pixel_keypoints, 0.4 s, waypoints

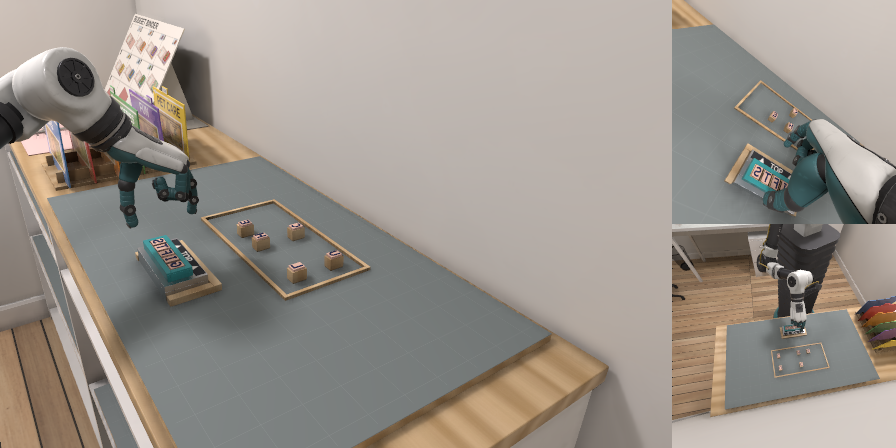R -250 -18 775, -3 89 45, 83 -22 50, 48, tips 15 3 125, 15 89 125, 7 43 73, -9 39 63, -22 40 57. Base. Camera 440, 2 -89 -45

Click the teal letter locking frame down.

R314316560303437559344425554t500501500i500500500m500500500r499501503l501499503 B500500500
